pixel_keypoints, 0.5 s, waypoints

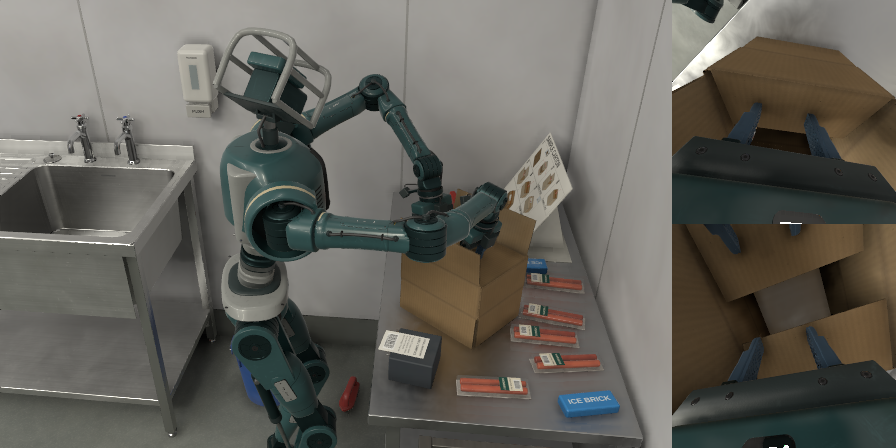R 349 91 1695, -12 74 66, 81 -32 50, 60. L 276 44 1791, 16 93 33, 80 -32 51, 60. Base. Camera 1174, -2 -86 -52

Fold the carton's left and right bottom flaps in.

R643502499619562498642544500 L594462504608516503590530505 B500500500
